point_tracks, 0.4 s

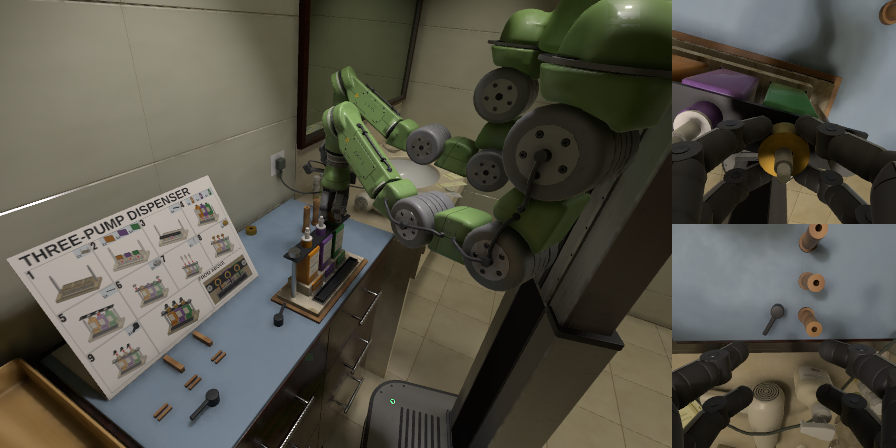R 8 -197 1123, -8 85 52, -88 -31 36, 49, tips 19 -32 146, 18 33 146, -18 32 146, -18 -32 146. L -6 -25 923, -8 85 53, 25 -49 83, 15, tips 20 15 144, 18 -16 146, -18 -15 145, -18 15 145. Base. Camera 650, 8 -85 -52
0: (340.7, 127.5, 1.061)
1: (346.6, 166.1, 1.111)
2: (328.4, 161.0, 1.136)
3: (0.019, -0.032, 0.146)
4: (0.018, 0.033, 0.146)
5: (-0.018, 0.032, 0.146)
6: (-0.018, -0.032, 0.146)
10: (336.5, 173.2, 0.860)
11: (334.5, 210.8, 0.938)
12: (331.1, 216.9, 0.909)
13: (0.020, 0.015, 0.144)
14: (0.018, -0.016, 0.146)
15: (-0.018, -0.015, 0.145)
16: (-0.018, 0.015, 0.145)
base: (0.000, 0.000, 0.000)

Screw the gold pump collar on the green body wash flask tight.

0: (340.8, 127.4, 1.060)
1: (346.8, 166.0, 1.111)
2: (328.4, 160.9, 1.135)
4: (0.018, 0.032, 0.146)
10: (336.5, 172.8, 0.859)
11: (327.4, 209.3, 0.940)
12: (338.2, 218.2, 0.904)
13: (0.018, 0.025, 0.147)
14: (0.018, -0.024, 0.146)
15: (-0.018, -0.024, 0.146)
16: (-0.018, 0.025, 0.146)
